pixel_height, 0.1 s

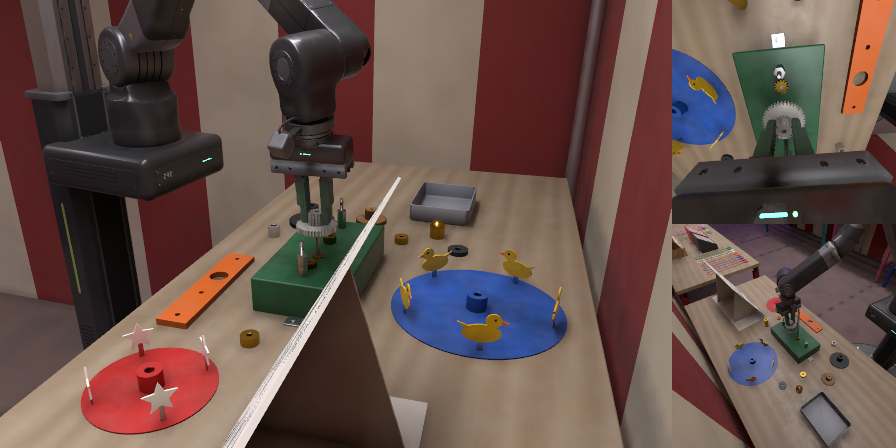R -31 300 780, 4 99 14, -95 0 30, 22. Base. Camera 426, 0 38 93, 100 1 0

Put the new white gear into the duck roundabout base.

R316213126500500500478 B500500500
